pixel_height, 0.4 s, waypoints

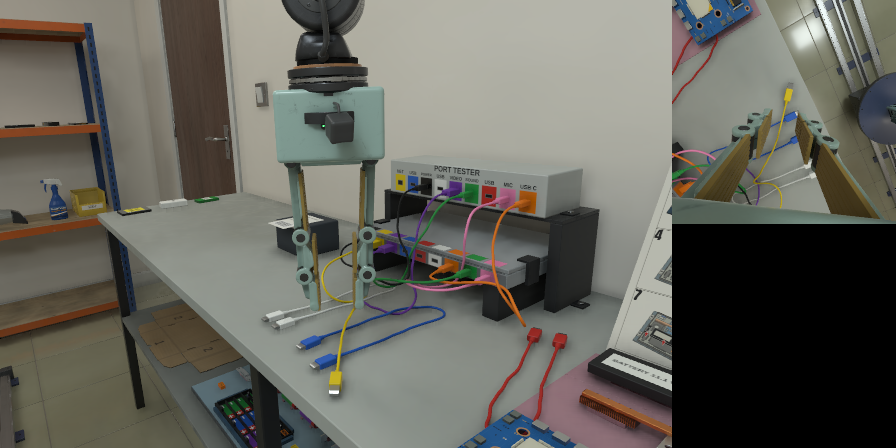R -8 221 544, 0 100 1, -100 0 -1, 41. Camera 343, -1 25 97, 100 4 0

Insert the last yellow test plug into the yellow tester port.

R333307103499510500500
